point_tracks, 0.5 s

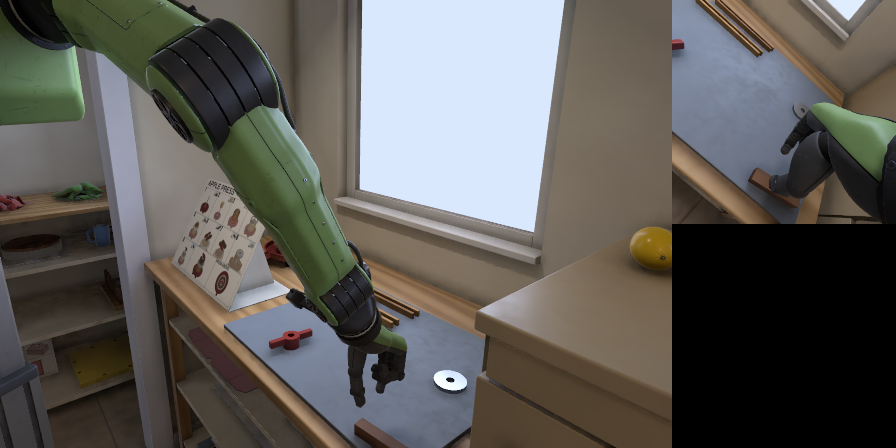R 54 258 683, -5 98 21, 68 -12 72, 20, tips 15 22 124, 15 71 126, 6 43 74, -10 40 66. Camera 529, 0 -96 -28
0: (375.4, 317.8, 0.657)
1: (361.7, 395.1, 0.669)
2: (377.8, 385.0, 0.697)
3: (0.015, 0.022, 0.124)
4: (0.015, 0.071, 0.126)
5: (0.006, 0.043, 0.074)
6: (-0.010, 0.040, 0.066)

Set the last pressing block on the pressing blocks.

0: (373.2, 322.5, 0.647)
1: (357.9, 400.6, 0.658)
2: (373.8, 390.0, 0.688)
3: (0.015, 0.022, 0.125)
5: (0.006, 0.043, 0.075)
6: (-0.010, 0.040, 0.065)
